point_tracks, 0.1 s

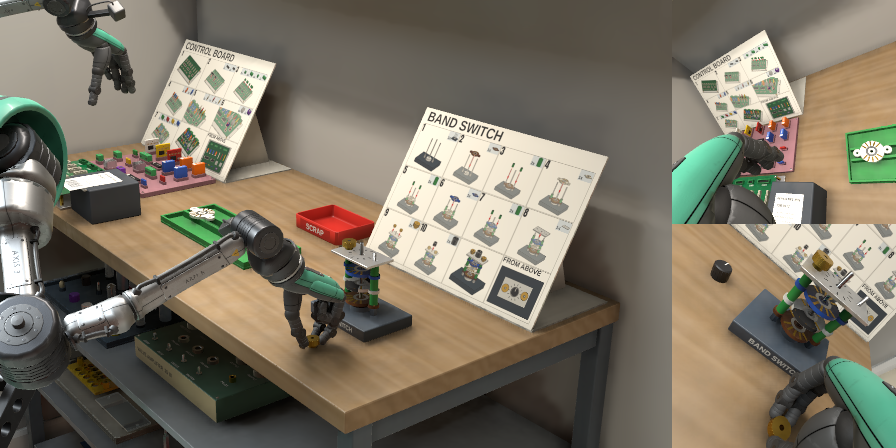R -38 172 1461, -1 94 34, 79 -20 58, 13, tips 14 33 124, 24 61 125, 6 62 124, -10 43 56, -22 42 51. L -425 -248 1824, -1 94 34, -39 31 -87, 96, tips 15 12 123, 21 -106 124, 4 -106 125, -13 -107 122, -28 -104 102. Base. Camera 1525, 1 -94 -34
0: (310.4, 263.2, 1.420)
1: (301.1, 339.3, 1.452)
2: (318.9, 333.4, 1.471)
3: (0.014, 0.033, 0.124)
4: (0.024, 0.061, 0.125)
5: (0.006, 0.062, 0.124)
6: (-0.010, 0.043, 0.056)
7: (-0.022, 0.042, 0.051)
10: (105.9, 28.2, 1.783)
11: (92.0, 98.3, 1.773)
12: (128.1, 86.3, 1.874)
13: (0.015, 0.012, 0.123)
14: (0.021, -0.106, 0.124)
15: (0.004, -0.106, 0.125)
16: (-0.013, -0.107, 0.122)
17: (-0.028, -0.104, 0.102)
base: (0.000, 0.000, 0.000)

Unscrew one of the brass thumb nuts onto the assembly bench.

0: (310.5, 264.6, 1.421)
1: (304.8, 339.5, 1.456)
2: (315.4, 335.9, 1.468)
3: (0.015, 0.043, 0.121)
4: (0.023, 0.056, 0.123)
5: (0.006, 0.057, 0.122)
7: (-0.021, 0.041, 0.052)
10: (105.8, 28.2, 1.783)
11: (91.9, 98.2, 1.774)
12: (128.0, 86.3, 1.874)
